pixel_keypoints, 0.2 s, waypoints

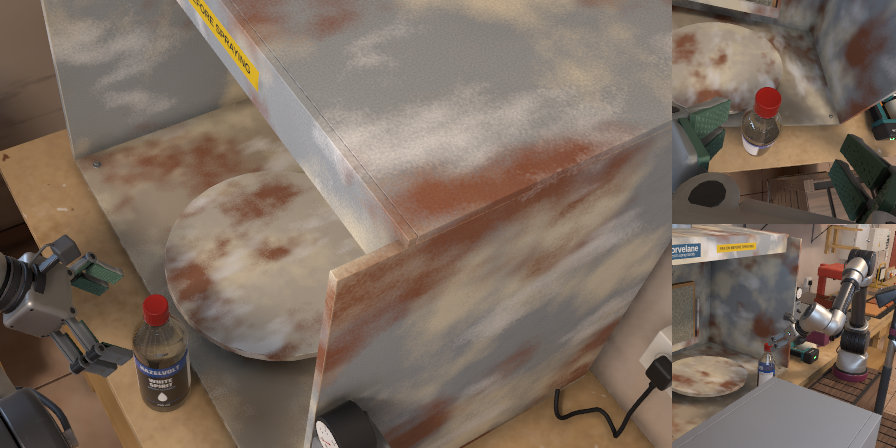R -281 125 1167, 63 35 69, 24 76 -60, 112. Camera 1283, 9 -61 -79

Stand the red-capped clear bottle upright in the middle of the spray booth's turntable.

R185617543269585532272717532
